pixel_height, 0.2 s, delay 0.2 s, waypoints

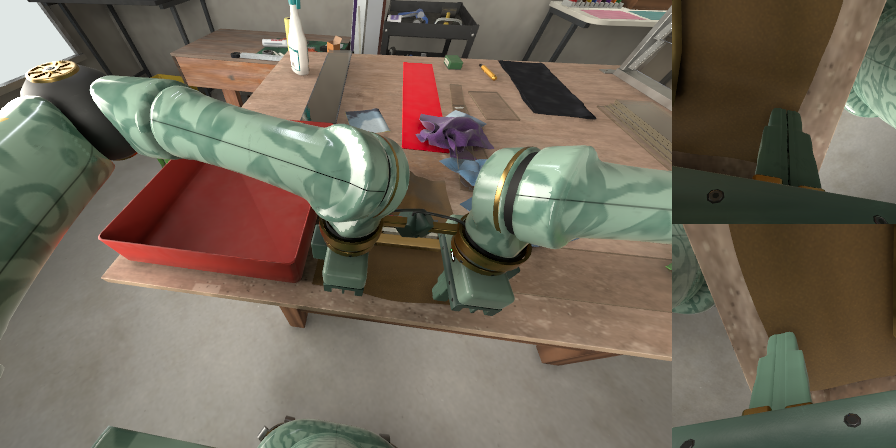R 163 345 136, 0 100 -1, 14 1 99, 0. L 17 342 159, 0 100 1, -15 1 -99, 0. Base. Head 8 52. Camera 365, 0 79 62, 100 0 0

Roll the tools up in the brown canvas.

R440292018500500499500 L346277020501500500505 B500500500 E501500
